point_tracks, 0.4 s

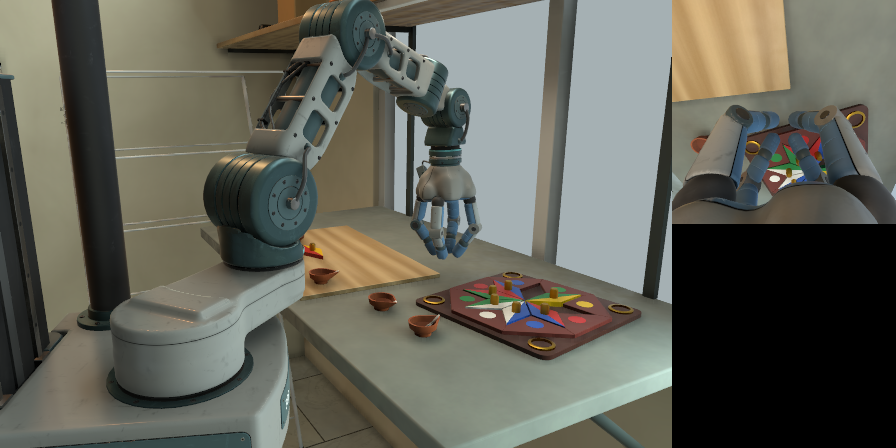R 210 45 1046, 5 98 21, 88 6 -47, 25, tips 0 -22 157, 22 0 158, 0 22 158, -21 0 158. Base. Camera 368, -2 -97 -23
0: (444.3, 184.1, 1.021)
1: (433.3, 245.4, 1.057)
2: (456.1, 247.3, 1.036)
3: (0.000, -0.022, 0.157)
4: (0.022, 0.000, 0.158)
5: (0.000, 0.022, 0.158)
6: (-0.021, 0.000, 0.158)
base: (0.000, 0.000, 0.000)

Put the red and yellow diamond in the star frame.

0: (392.6, 179.3, 1.085)
1: (382.9, 237.2, 1.121)
2: (404.3, 238.6, 1.102)
3: (0.000, -0.021, 0.157)
4: (0.021, 0.000, 0.158)
